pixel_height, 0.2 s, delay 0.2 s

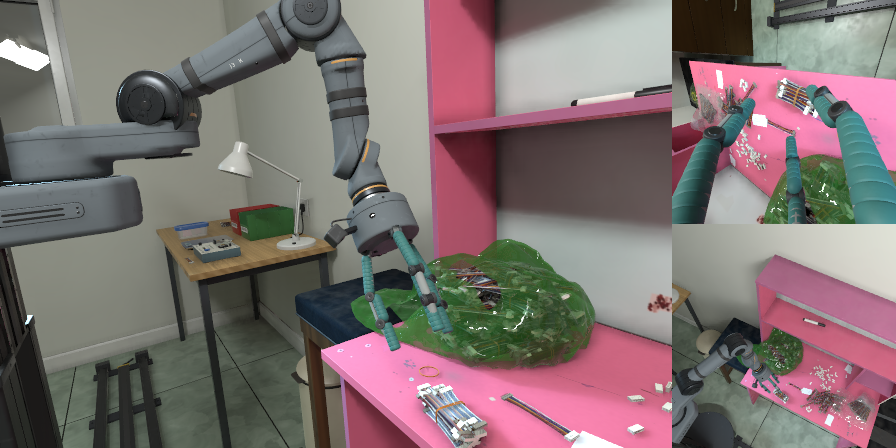R 102 252 509, 24 80 -56, -90 39 17, 80. Camera 371, -2 18 98, 100 8 0

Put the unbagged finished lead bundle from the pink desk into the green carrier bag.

R427343095480492507500
